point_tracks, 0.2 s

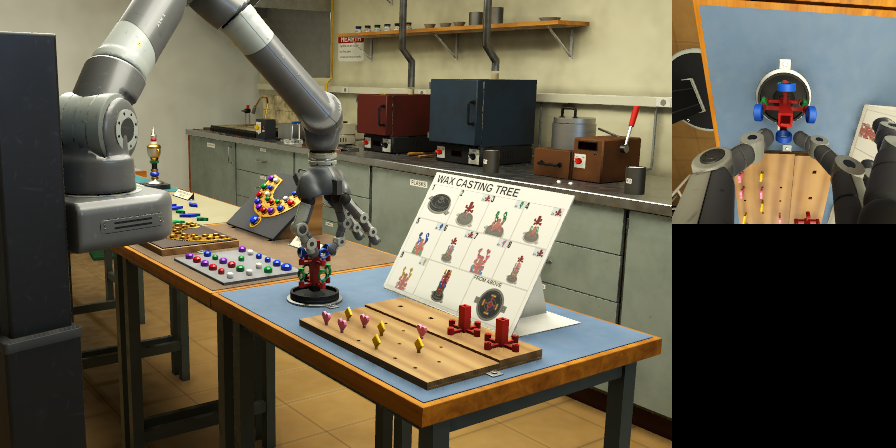R -27 48 1706, 1 98 19, 83 -11 54, 26, tips 0 -26 176, 30 116 164, 0 23 179, -30 116 164. Base. Camera 480, 1 -98 -19
0: (321.7, 190.3, 1.683)
1: (313.3, 246.8, 1.694)
2: (331.1, 244.1, 1.719)
3: (0.000, -0.026, 0.176)
4: (0.030, 0.116, 0.164)
5: (0.000, 0.023, 0.179)
6: (-0.030, 0.116, 0.164)
base: (0.000, 0.000, 0.000)

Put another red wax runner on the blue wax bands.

0: (322.7, 185.6, 1.678)
1: (314.1, 242.4, 1.689)
2: (332.4, 239.5, 1.715)
3: (0.000, -0.027, 0.176)
4: (0.030, 0.122, 0.159)
5: (0.000, 0.024, 0.179)
6: (-0.030, 0.122, 0.160)
